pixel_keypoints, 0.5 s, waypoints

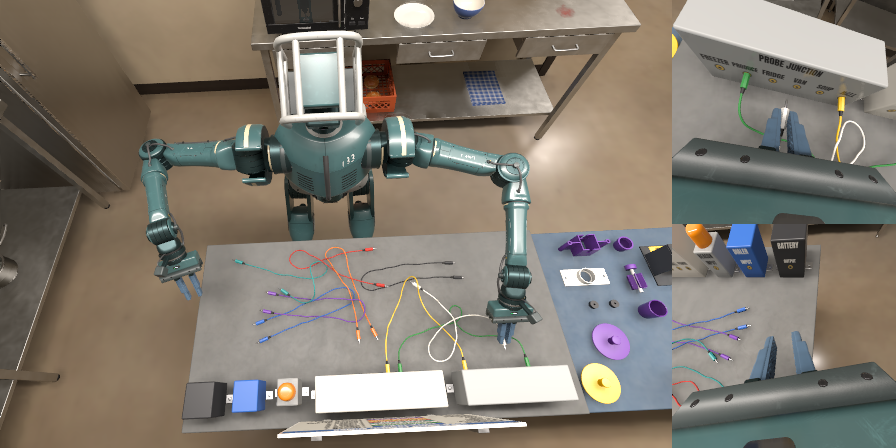R -420 205 1008, 24 88 41, -94 31 -13, 23. L 496 337 1008, 3 93 37, -100 4 -2, 10. Base. Camera 1159, -2 -45 -89

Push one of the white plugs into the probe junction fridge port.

R340551500 L677638519669687519675686519
